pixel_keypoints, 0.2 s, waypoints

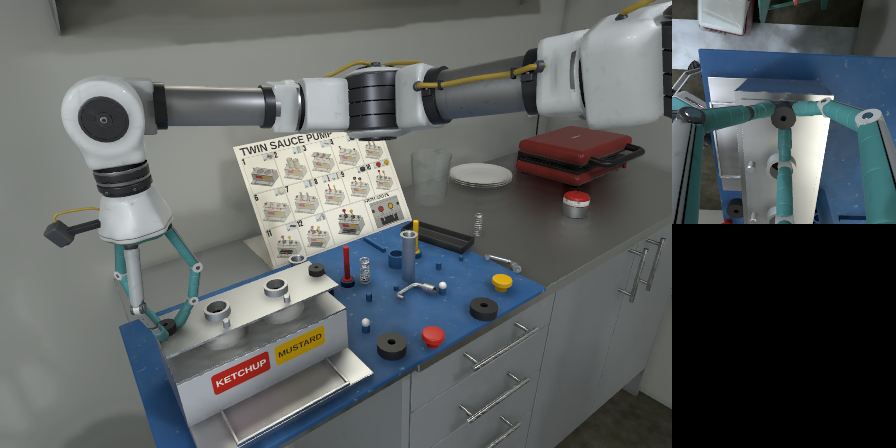R -236 141 602, 6 90 43, -10 -42 90, 20, tips 0 -16 199, 14 8 199, -14 9 199. Base. Camera 525, -6 -90 -43

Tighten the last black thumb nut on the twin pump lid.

R309537499323657512336641486t500518494i478485490m521484490 B500500500
